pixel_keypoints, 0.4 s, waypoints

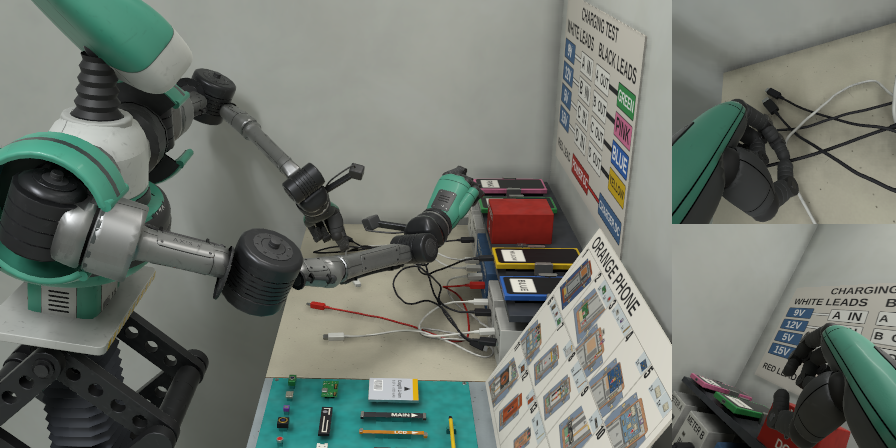R 235 -49 1561, 46 7 88, 27 -96 -7, 7, tips 17 31 106, 18 63 107, 6 43 74, -10 40 66, -21 39 60. L 21 52 1728, 39 86 32, 8 31 -95, 0, tips 18 -38 107, 20 -51 109, 6 -44 65, -10 -42 58, -21 -41 53. Base. Camera 714, -2 -93 -36

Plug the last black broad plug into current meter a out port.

R601449500i501500500m500500500r500499500l500500500 L490461494513537500513531500t500496498i501504497m500500500r500500500l500500499 B500500500
